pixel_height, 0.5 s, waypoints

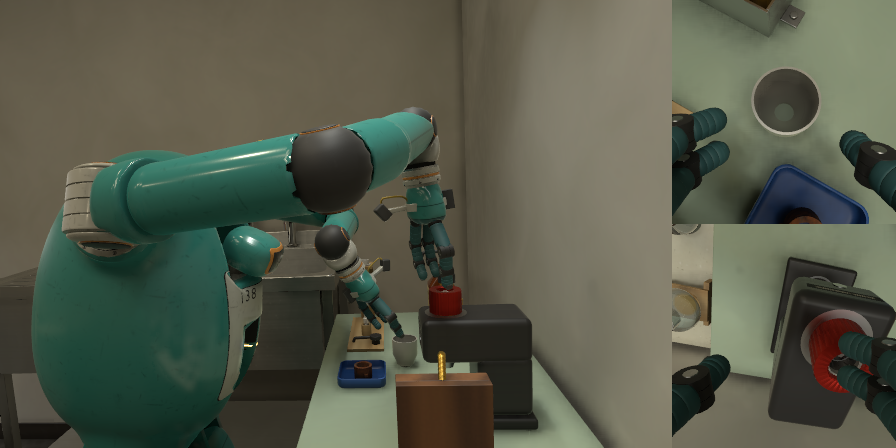R 154 188 798, 13 99 -1, -15 3 99, 67, tips 0 -42 145, 12 41 147, -12 41 146. L 96 362 1068, 49 85 18, 36 -1 -93, 69, tips 0 44 145, 12 -43 146, -12 -42 147. Base. Camera 460, -1 12 99, 100 6 0

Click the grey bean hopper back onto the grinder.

R415290271495487471501t500500500i500500500m500501500 L400338062500501500501t500500500i500500500m500500500 B500500500
